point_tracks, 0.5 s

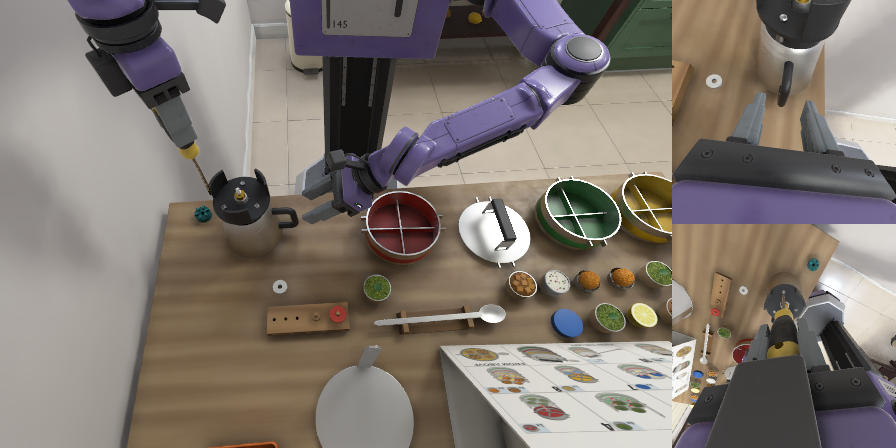R -208 -128 464, -1 50 87, -64 -67 38, 33. L -48 -36 688, -77 35 53, -5 -87 50, 45. Base. Camera 674, 1 -50 -87
0: (129.8, 36.3, 0.360)
1: (184.4, 136.1, 0.454)
2: (165.3, 112.8, 0.474)
10: (360.9, 178.4, 0.624)
11: (309.9, 190.6, 0.704)
12: (310.6, 218.9, 0.672)
base: (0.000, 0.000, 0.000)

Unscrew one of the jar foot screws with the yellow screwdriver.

0: (144.8, 48.2, 0.378)
1: (190.4, 133.3, 0.479)
2: (179.3, 127.5, 0.484)
10: (338.4, 189.1, 0.653)
11: (291.8, 199.8, 0.732)
12: (291.7, 227.4, 0.700)
